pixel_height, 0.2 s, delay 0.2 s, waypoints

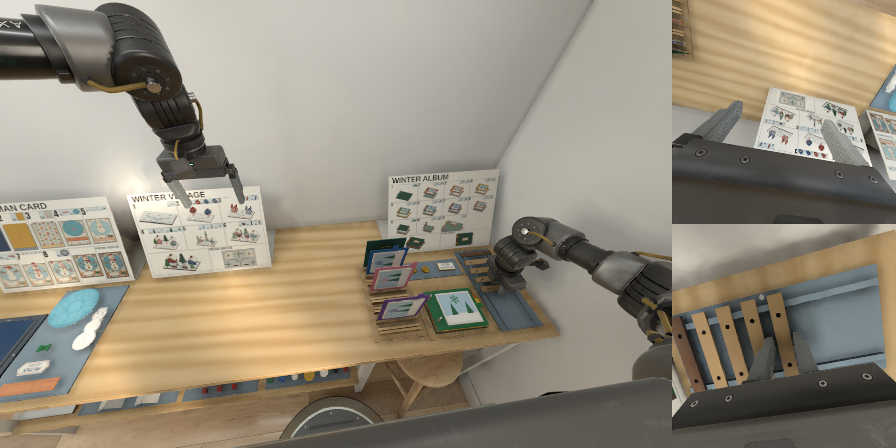R 552 693 378, 31 95 3, 12 0 -99, 27. L -282 333 400, 0 100 0, -99 0 -13, 110. Base. Camera 712, 0 72 70, 100 0 0

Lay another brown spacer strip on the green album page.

R498285020501499500473 L213199380 B500500500
